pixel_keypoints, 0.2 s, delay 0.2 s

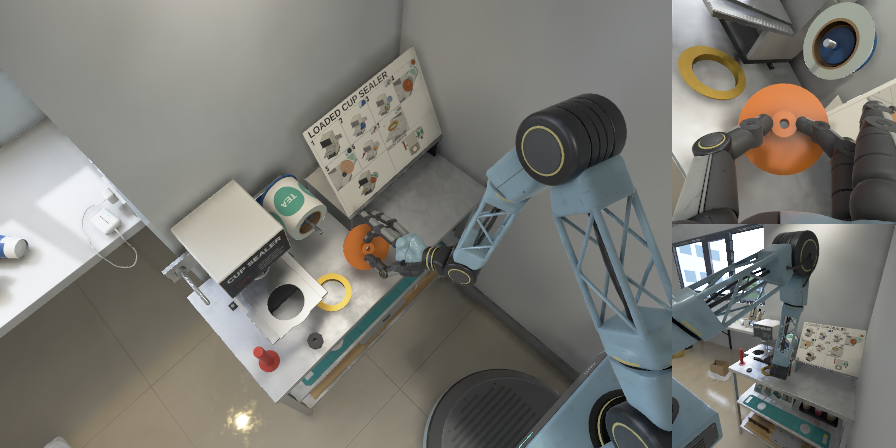R 98 70 1254, -78 -9 62, -6 -97 -22, 28, tips 0 -27 174, 30 108 171, 0 25 177, -30 94 176. Base. Camera 1281, -7 -45 -89

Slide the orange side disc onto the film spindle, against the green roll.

R565547492525544482523529478t500534484i500499501m500449470 B500500500
